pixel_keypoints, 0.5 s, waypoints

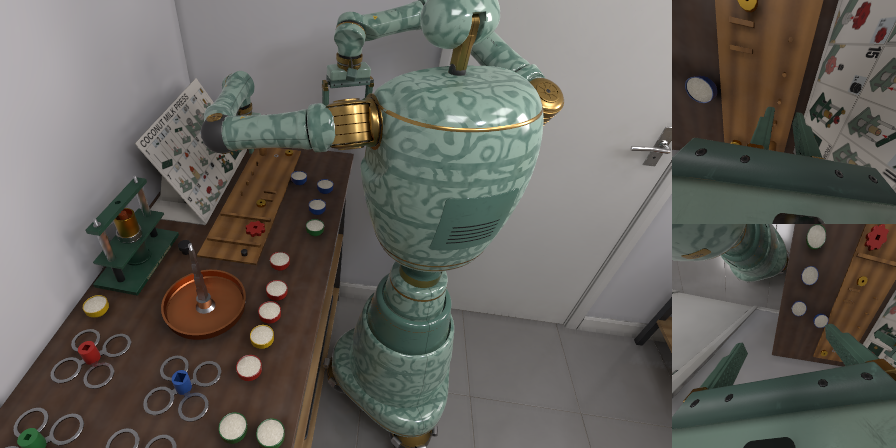R 30 -329 1233, -3 74 67, -96 16 -23, 110. L -292 -245 1402, -4 75 67, -98 -15 12, 27. Base. Camera 892, 4 -74 -67

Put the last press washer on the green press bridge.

R512264500 L437331605433376599444378600 B500500500
